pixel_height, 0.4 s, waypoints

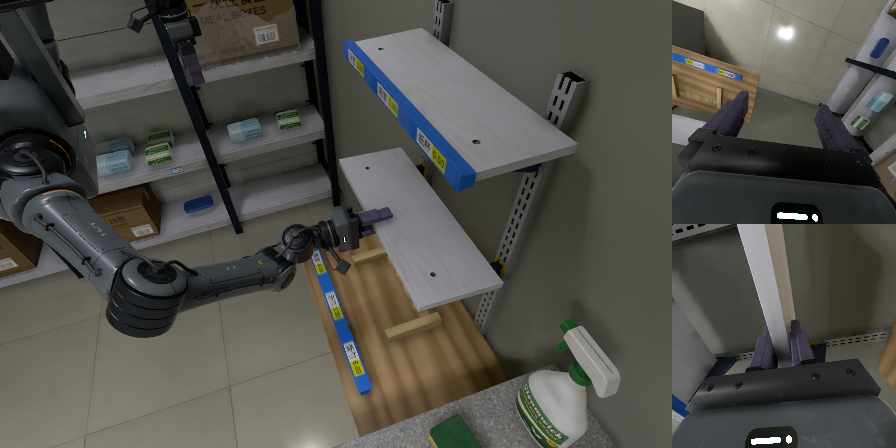R 62 645 626, 95 0 30, 0 100 1, 22. L -387 411 944, 0 100 0, -44 0 90, 94. Base. Camera 954, -6 72 69, 100 8 0

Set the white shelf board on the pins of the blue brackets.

R399214307501500495478 L192070543500500500500 B500500500
